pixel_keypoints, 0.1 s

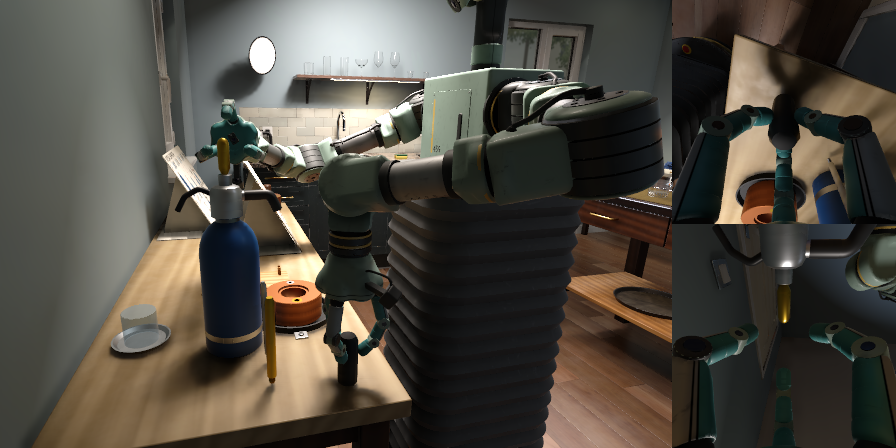R -183 -145 692, 14 18 -97, 86 -52 3, 59, tips 0 -38 146, 33 19 147, -33 19 147. L 18 182 603, -1 97 26, -45 23 -86, 26, tips 0 21 146, 18 -10 146, -18 -11 146. Base. Camera 391, 1 -97 -26

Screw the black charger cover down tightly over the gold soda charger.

R399373500373388500411354500t500501500i500500500m500500500 L512568500506689512515674489t500486494i483510491m518510491 B500500500
